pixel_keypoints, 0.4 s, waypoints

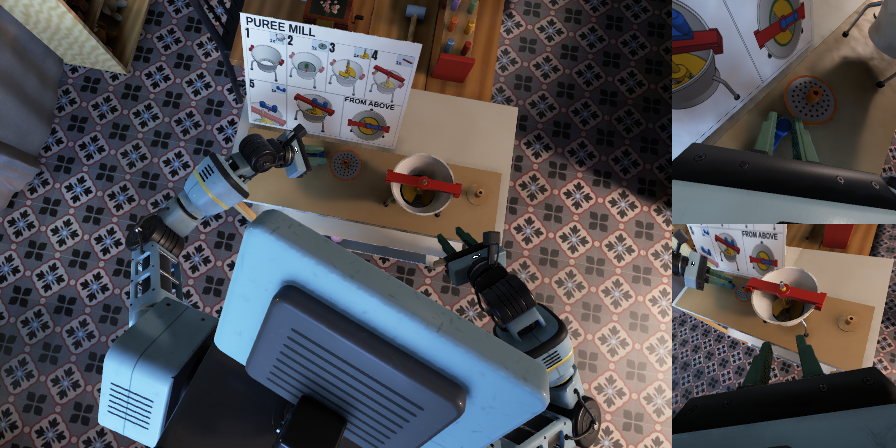R 256 28 888, -26 -51 82, 93 -36 7, 34. L -42 -187 1092, 68 -10 73, 32 93 -17, 21. Base. Camera 1073, 0 -18 -98

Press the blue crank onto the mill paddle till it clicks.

L488387379524405387523394384 B500500500
